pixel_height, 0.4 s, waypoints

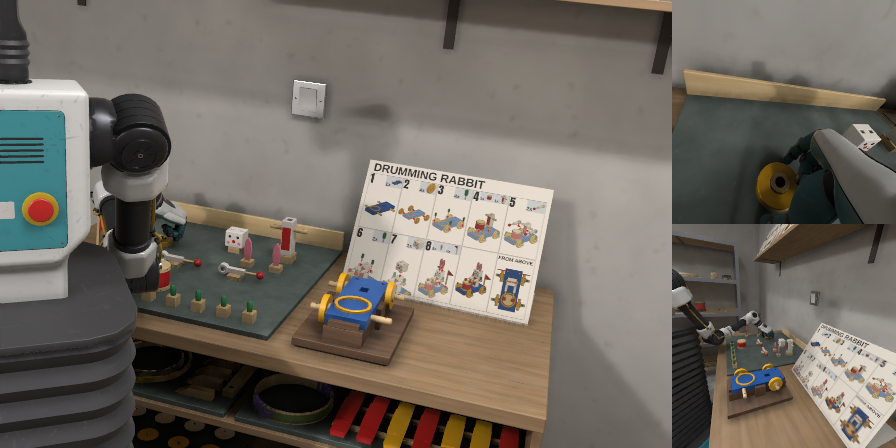R -361 662 1747, -18 95 24, 76 -2 65, 44, tips 15 6 124, 15 87 126, 6 43 74, -10 41 66, -22 39 59. Base. Camera 690, 3 32 95, 100 -9 0

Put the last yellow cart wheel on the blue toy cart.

R161238027500500500497t500506500i500496500m500500500r500500500l500500500 B500500500
